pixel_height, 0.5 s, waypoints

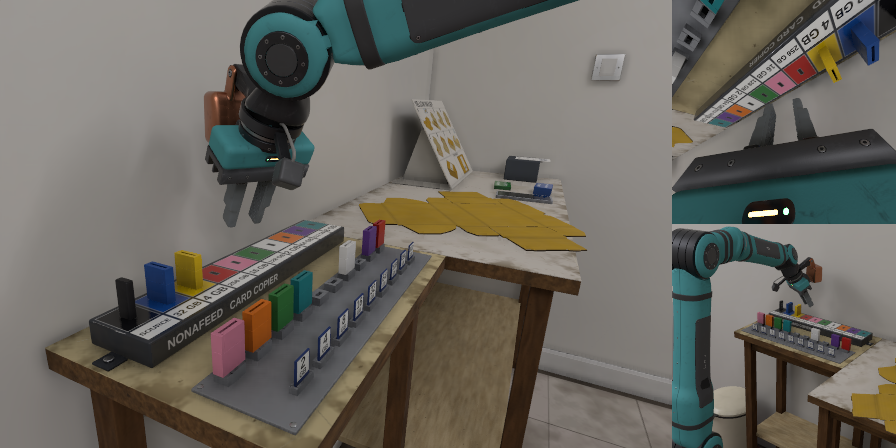R -114 147 521, -32 87 38, -78 -1 -62, 25. Camera 258, 1 29 96, 100 -4 0

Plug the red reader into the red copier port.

R349197109501577499500
